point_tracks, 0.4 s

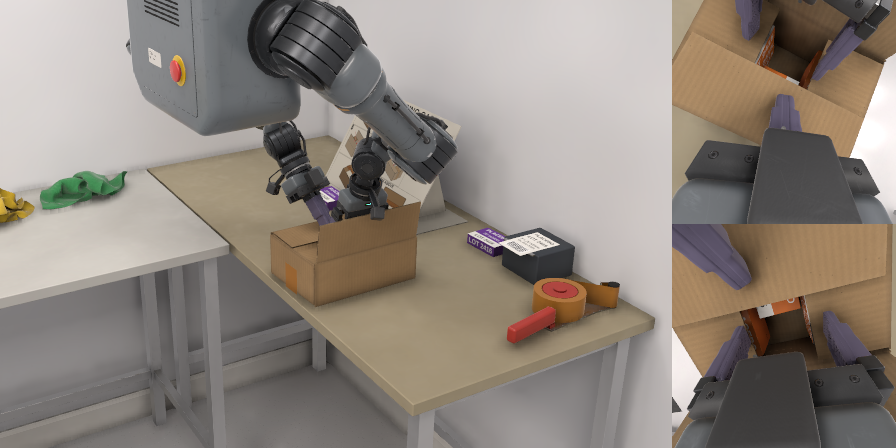R 43 27 2039, -13 78 62, 88 -19 43, 94. L -22 -3 2080, 48 88 -7, -66 31 -68, 0. Base. Camera 972, 1 -91 -41
0: (362.9, 191.5, 1.965)
1: (331.6, 240.3, 2.014)
2: (377.0, 230.1, 2.063)
10: (299.4, 174.7, 2.087)
11: (321.9, 222.9, 2.073)
12: (327.9, 220.1, 2.086)
base: (0.000, 0.000, 0.000)

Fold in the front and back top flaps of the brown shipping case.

0: (364.4, 161.1, 1.934)
1: (332.8, 211.0, 1.984)
2: (377.5, 201.9, 2.033)
10: (297.8, 177.5, 2.090)
11: (319.4, 226.1, 2.075)
12: (326.0, 223.1, 2.090)
